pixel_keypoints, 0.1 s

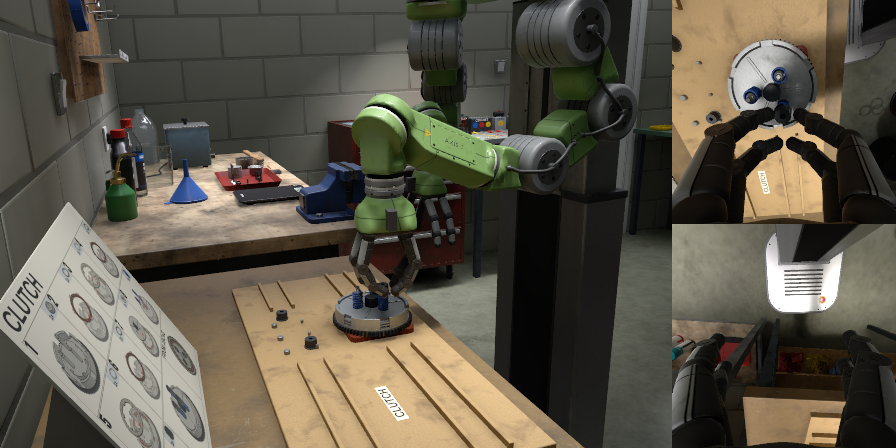R 211 20 1336, 4 97 26, 38 23 -90, 126, tips 18 -74 147, 18 74 147, -18 74 147, -18 -74 147. L 80 98 918, 4 96 26, 99 -8 14, 20, tips 19 18 147, 18 -19 147, -18 -8 143, -18 10 144. Base. Camera 430, -4 -96 -26

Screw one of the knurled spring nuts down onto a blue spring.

R590435500 L553481504564584515543594491t500503500i500497500m500497500r500503500 B500500500
